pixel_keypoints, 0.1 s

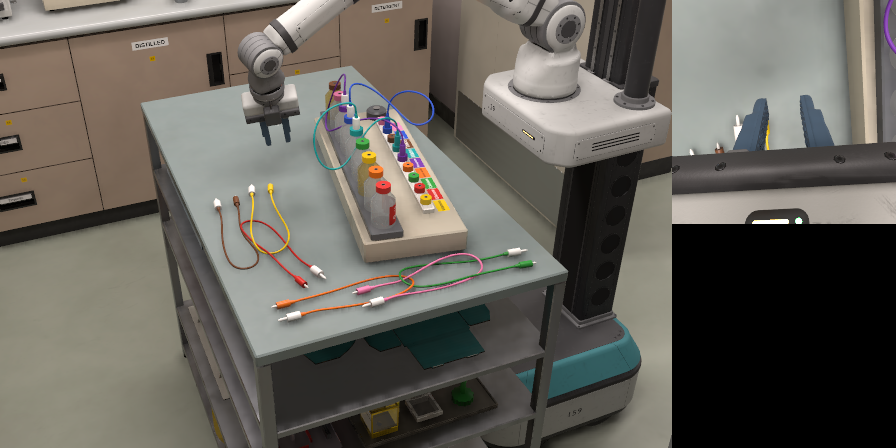R -124 -185 1773, 9 62 78, 98 -18 3, 30. Base. Camera 924, -3 -83 -55

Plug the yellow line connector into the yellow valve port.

R430348486423401492447398492 B500500500
